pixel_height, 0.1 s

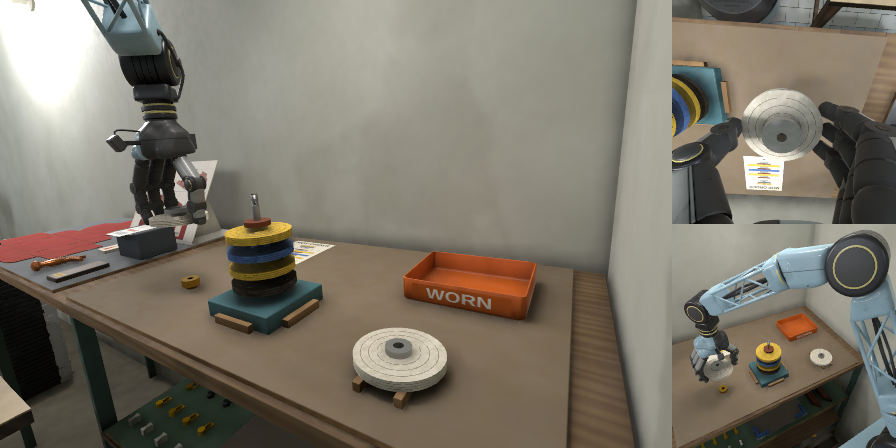R -327 108 688, 0 100 -1, -83 0 55, 105, tips 0 -68 176, 30 54 178, 0 60 178, -30 54 178. Base. Camera 278, -2 22 98, 100 7 0

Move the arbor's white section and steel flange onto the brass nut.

R181237116501500500485t500509501i500499500m500489500r500497500 B500500500
